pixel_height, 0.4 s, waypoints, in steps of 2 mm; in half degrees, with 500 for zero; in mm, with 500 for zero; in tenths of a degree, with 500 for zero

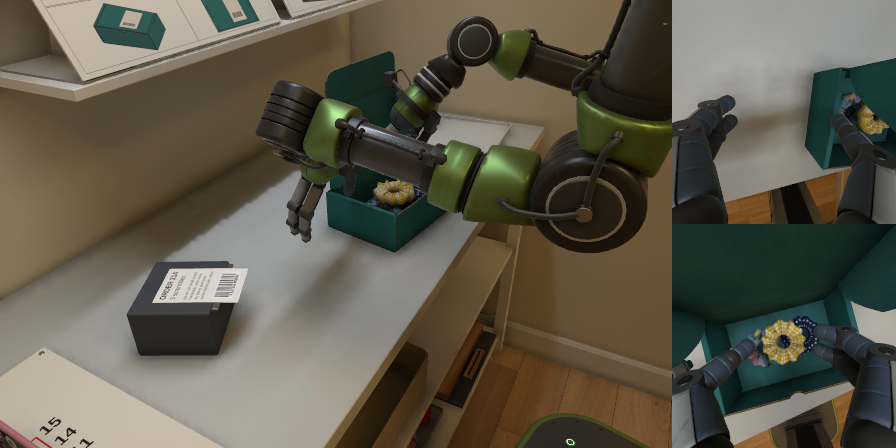R 91 385 894, -26 87 41, 76 -7 64, 62, tips 0 -40 139, 12 38 140, -12 38 140. L -34 415 750, -7 94 32, 64 -20 74, 105, tips 0 62 145, 12 -60 147, -12 -60 147. Base. Camera 1289, -2 51 86, 100 4 0

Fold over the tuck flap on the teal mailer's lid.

R391126477528470489483t500514495i500491496m500490496 L325208437500500500501t500499500i500500500m500500500 B500500500
